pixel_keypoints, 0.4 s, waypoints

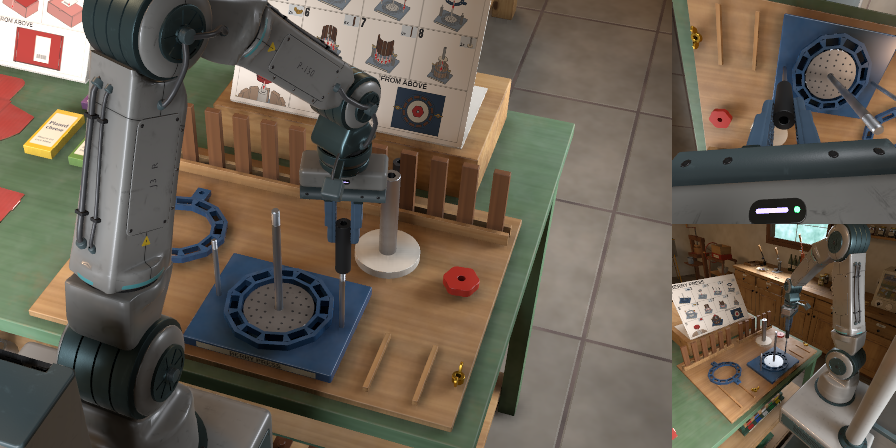R 10 11 1461, 0 75 66, -100 -6 6, 20. Base. Camera 1186, 1 -75 -66

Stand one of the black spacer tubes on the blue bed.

R506448522517549521495547520 B500500500
